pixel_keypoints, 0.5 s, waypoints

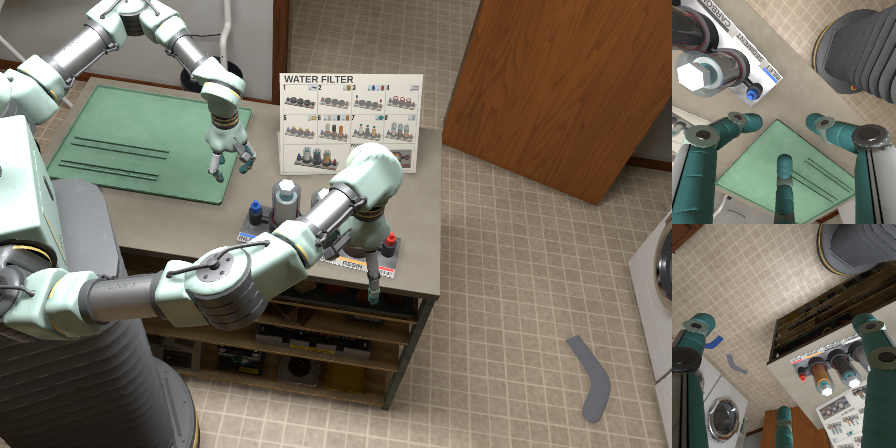R 35 68 1092, -9 62 78, -38 -74 55, 142, tips 0 -82 147, 71 41 147, -71 41 147. L -259 -134 1427, -10 62 78, -43 68 -60, 51, tips 0 34 147, 29 -17 147, -30 -16 147. Base. Camera 1321, 9 -62 -78

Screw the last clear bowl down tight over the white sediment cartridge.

done
